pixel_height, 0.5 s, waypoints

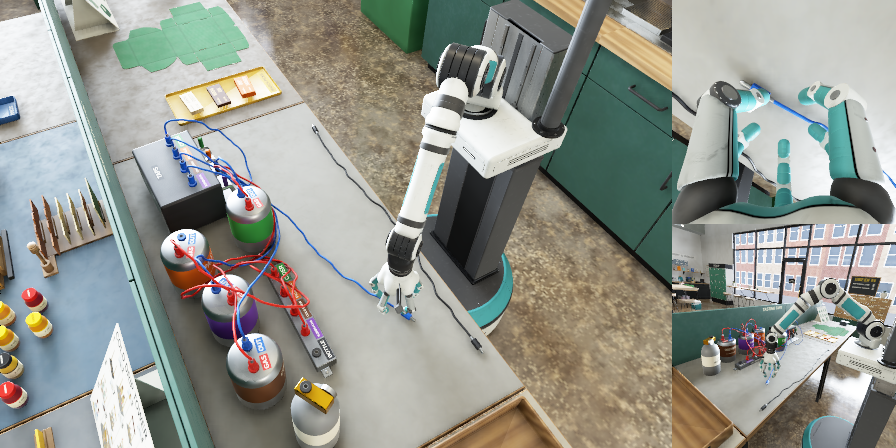R 156 1227 735, 0 100 0, -52 0 85, 66, tips 0 -41 147, 39 -13 147, 24 33 146, -24 33 147, -39 -13 147. Base. Camera 1285, 0 78 63, 100 0 0

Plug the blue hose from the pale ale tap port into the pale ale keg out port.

R393309013499496500459t500522500i478507500m487482500r513482500l522507500 B500500500
